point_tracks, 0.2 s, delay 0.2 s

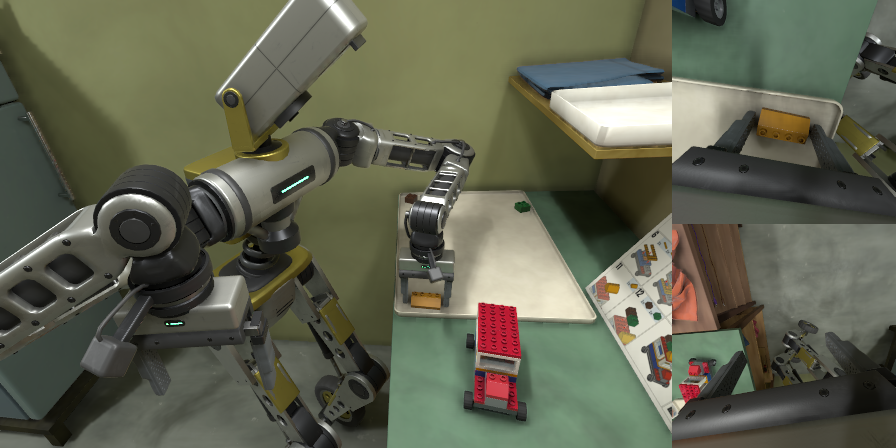R -133 168 413, 10 86 50, -99 8 7, 110. L 200 166 845, 10 86 51, -96 -4 26, 77. Base. Camera 609, -10 -86 -51
0: (179.1, 292.7, 0.353)
1: (271.8, 374.1, 0.409)
2: (155.4, 380.2, 0.417)
10: (425.6, 253.5, 0.784)
11: (402.6, 295.6, 0.858)
12: (447.5, 299.5, 0.832)
base: (0.000, 0.000, 0.000)

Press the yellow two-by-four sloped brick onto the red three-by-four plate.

10: (425.7, 252.0, 0.782)
11: (408.2, 294.8, 0.852)
12: (441.7, 297.6, 0.834)
